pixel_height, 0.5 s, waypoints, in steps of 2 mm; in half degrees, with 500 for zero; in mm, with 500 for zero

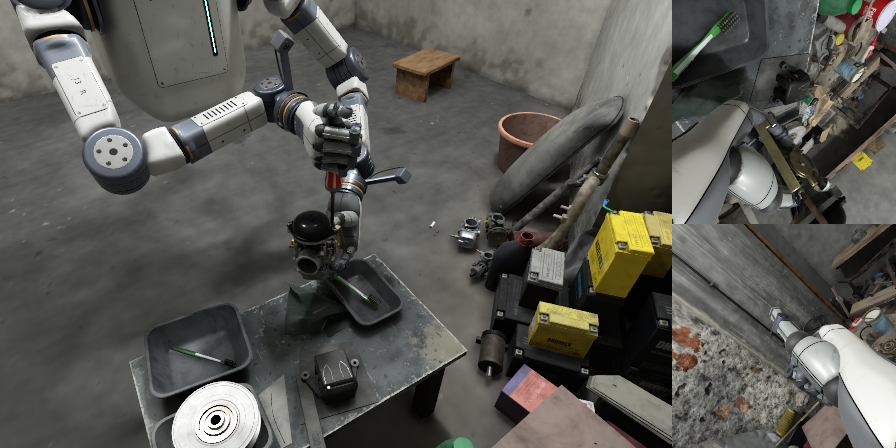R 55 296 543, 97 5 -24, -24 -2 -97, 0, tips 67 94 80, 22 42 71, 5 41 71, -11 37 69, -29 45 73. L -21 515 541, -41 -24 -88, -9 -95 30, 50, tips 12 -13 124, 23 -70 125, 5 -87 125, -17 -84 121, -26 -74 109. Camera 916, -1 64 77, 100 2 0

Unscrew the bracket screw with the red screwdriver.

R368119310501415500500t498501500i500501496m500501496r500501497l500500499 L325249202500541501485t504473495i498514496m500517497r508507499l492501501
